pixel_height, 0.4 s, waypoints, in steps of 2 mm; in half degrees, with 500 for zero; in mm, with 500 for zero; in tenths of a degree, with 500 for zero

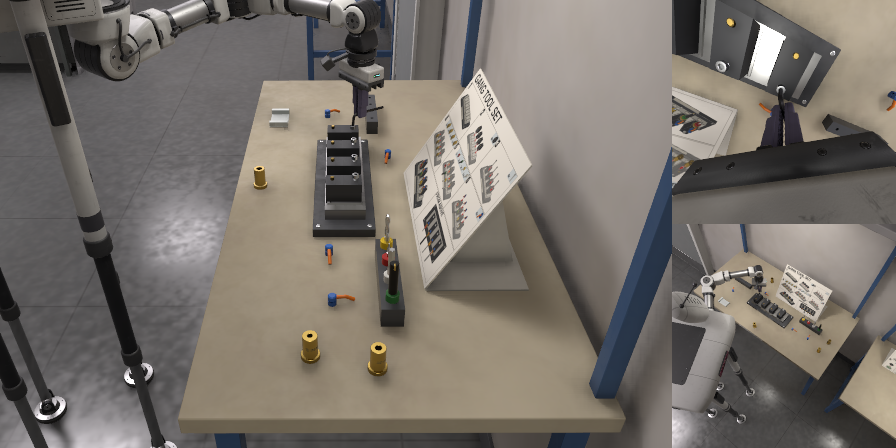R 55 621 1352, 0 100 1, -60 0 80, 5. Base. Camera 1610, 0 57 82, 100 0 0

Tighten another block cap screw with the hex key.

R360111495500536500496 B500500500
